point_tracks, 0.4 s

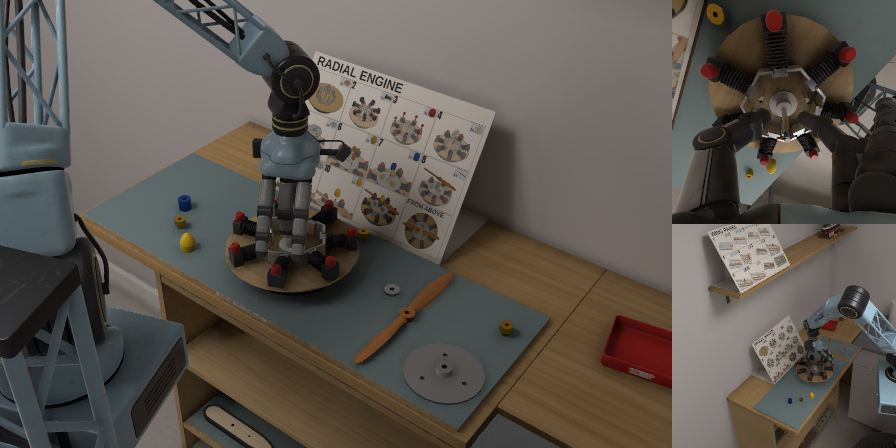R -78 -10 1423, -1 84 54, -13 54 -83, 34, tips 0 -29 176, 30 116 164, 0 28 178, -30 116 164. Base. Camera 1844, 1 -81 -59
0: (289.9, 158.0, 1.358)
1: (293.8, 209.5, 1.446)
2: (288.3, 225.6, 1.400)
3: (0.000, -0.029, 0.176)
4: (0.030, 0.116, 0.164)
5: (0.000, 0.028, 0.178)
6: (-0.030, 0.116, 0.164)
base: (0.000, 0.000, 0.000)

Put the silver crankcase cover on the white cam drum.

0: (288.8, 127.0, 1.317)
1: (293.2, 179.7, 1.409)
2: (287.3, 197.0, 1.363)
3: (0.000, -0.031, 0.176)
4: (0.030, 0.125, 0.157)
5: (0.000, 0.029, 0.178)
6: (-0.030, 0.125, 0.157)
